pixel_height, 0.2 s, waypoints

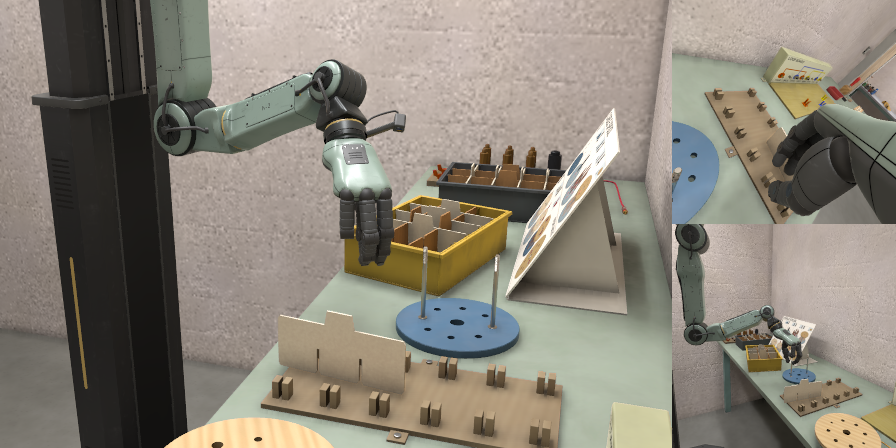R 49 386 1051, 1 100 -7, 19 -7 -98, 18, tips 19 38 149, 31 75 150, 8 75 149, -13 49 79. Base. Camera 541, 0 31 95, 100 0 0

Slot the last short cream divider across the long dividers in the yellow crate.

R364254155500517501501t499500499i500501501m500500500r500500500 B500500500
